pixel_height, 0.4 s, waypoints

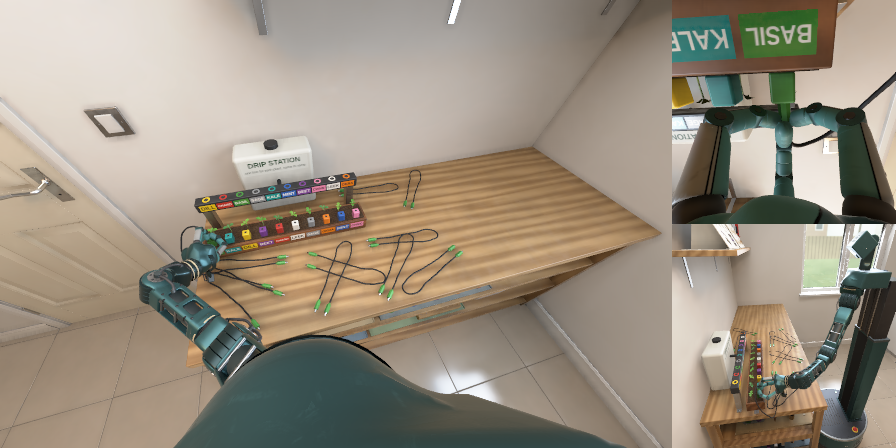R -430 597 454, -25 20 95, -84 -53 -11, 3, tips 0 -12 138, 13 8 139, 2 -1 126. Base. Camera 708, 0 77 64, 100 0 0

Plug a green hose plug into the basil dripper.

R206232111500500499518t500491498i504503497m480512511 B500500500
